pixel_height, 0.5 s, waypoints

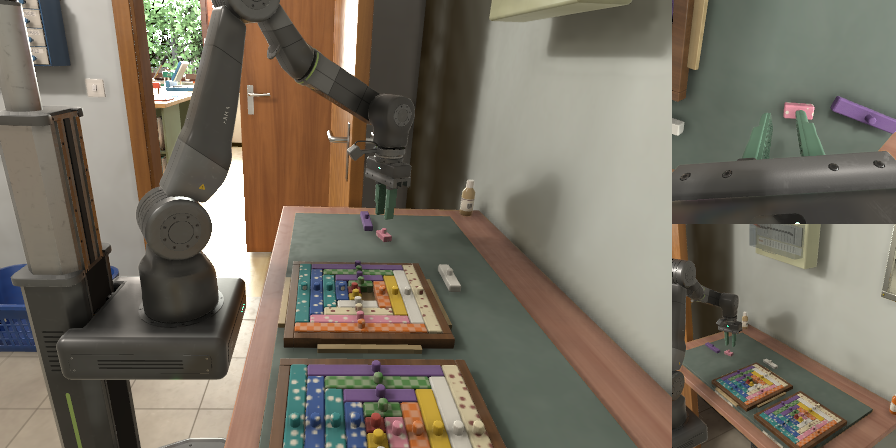R 125 331 948, 0 100 0, -48 0 87, 26. Base. Camera 427, 1 36 93, 100 -4 0

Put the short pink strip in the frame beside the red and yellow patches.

R385211084500518500500
